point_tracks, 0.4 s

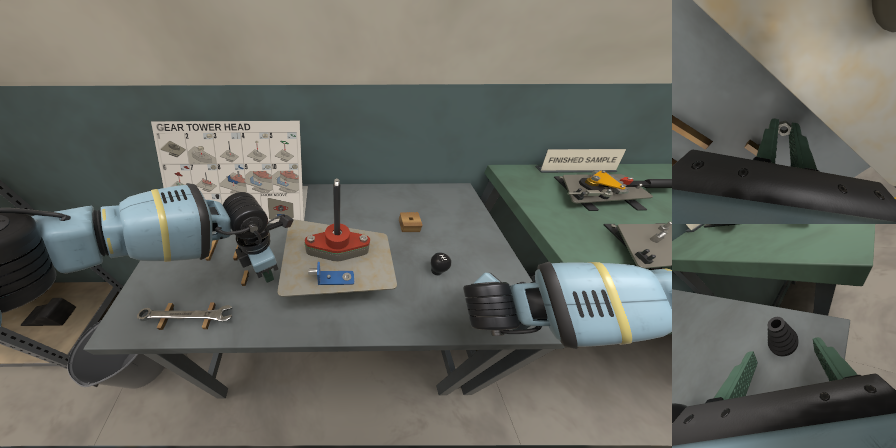R 396 167 567, 68 16 72, 50 62 -61, 78. L -175 126 644, 1 69 72, 50 62 -60, 16. Base. Head 0 46. Camera 1336, 0 -70 -72
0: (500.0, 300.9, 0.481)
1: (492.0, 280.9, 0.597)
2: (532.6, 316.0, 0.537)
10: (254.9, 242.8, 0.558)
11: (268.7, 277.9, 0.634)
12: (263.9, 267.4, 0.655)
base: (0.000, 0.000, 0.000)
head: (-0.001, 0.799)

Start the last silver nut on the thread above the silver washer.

0: (500.0, 300.9, 0.481)
1: (492.0, 281.0, 0.597)
2: (532.6, 316.0, 0.537)
10: (252.9, 235.7, 0.485)
11: (267.8, 275.8, 0.562)
12: (263.2, 266.1, 0.580)
